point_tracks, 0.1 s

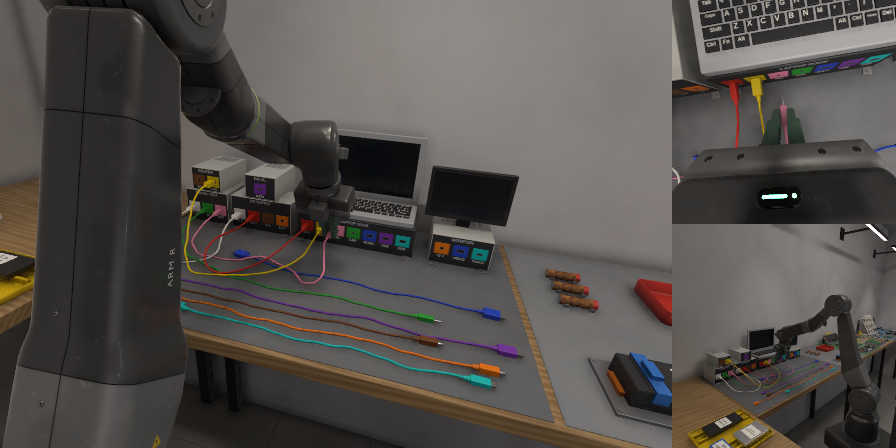R -13 14 773, 9 66 74, 94 19 -28, 9. Base. Camera 392, 6 -91 -40
0: (322.7, 188.6, 0.684)
1: (322.7, 228.4, 0.777)
2: (335.2, 231.0, 0.769)
base: (0.000, 0.000, 0.000)

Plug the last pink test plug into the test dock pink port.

0: (326.6, 194.6, 0.708)
1: (326.6, 232.8, 0.800)
2: (335.2, 234.3, 0.796)
